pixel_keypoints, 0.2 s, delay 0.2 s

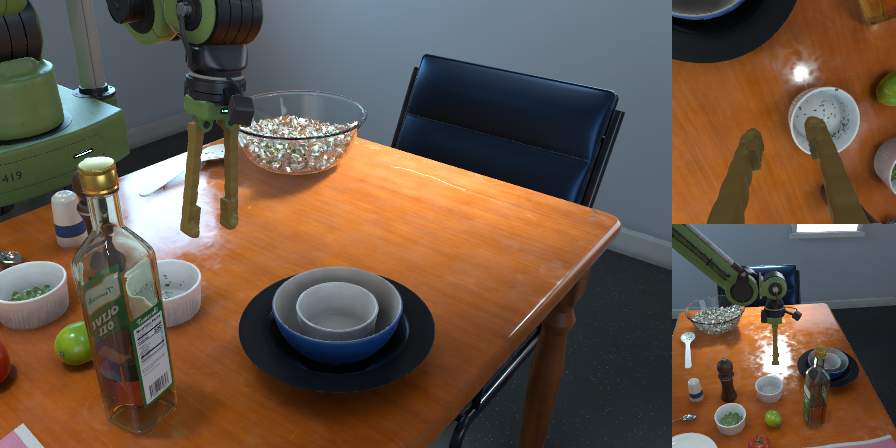R -160 -5 837, -11 92 38, -72 19 -67, 40. Camera 523, 0 -87 -49

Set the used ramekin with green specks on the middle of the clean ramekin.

R364370518380497517340509518
